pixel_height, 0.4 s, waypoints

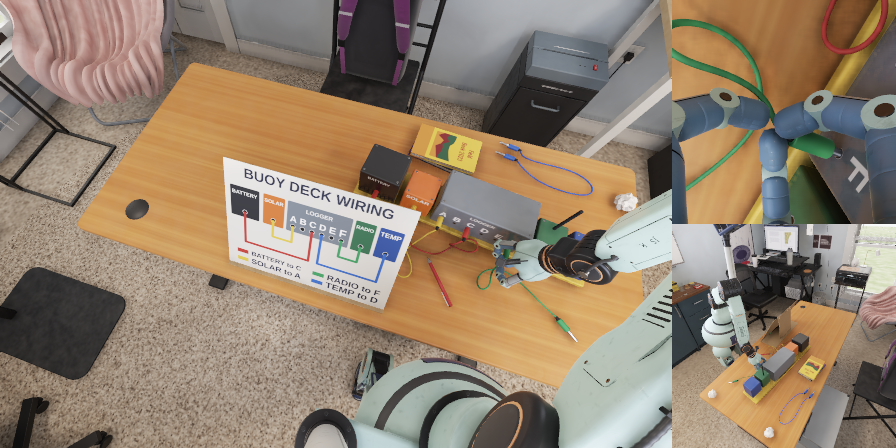R 418 777 238, -18 95 26, 43 -16 89, 9, tips 0 -19 133, 8 -2 126, -9 -3 126. Base. Head 17 66. Camera 817, 0 92 40, 100 0 0

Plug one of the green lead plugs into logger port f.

R502254039500499500491t500502500i485502490m515502490 B500500500
